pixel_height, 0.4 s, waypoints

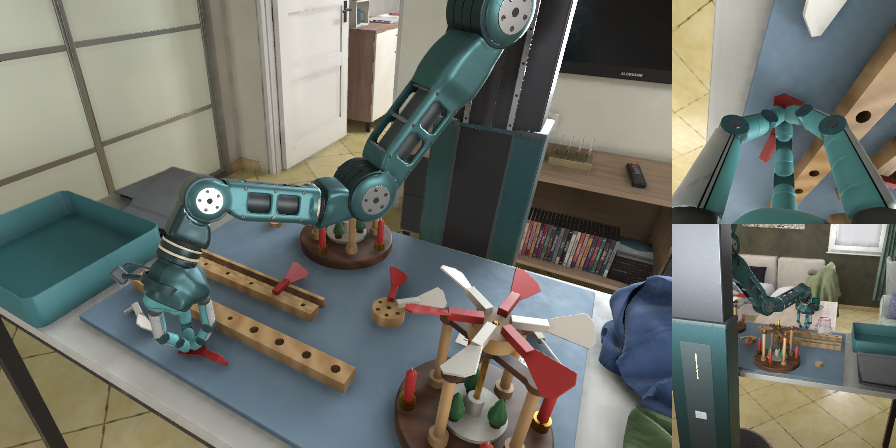R -235 529 511, 0 100 0, 63 0 77, 0, tips 0 -7 153, 7 4 153, -7 4 153. Base. Camera 566, 0 52 86, 100 -1 0

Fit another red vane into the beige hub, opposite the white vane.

R190339033t500506497i494496497m506496497
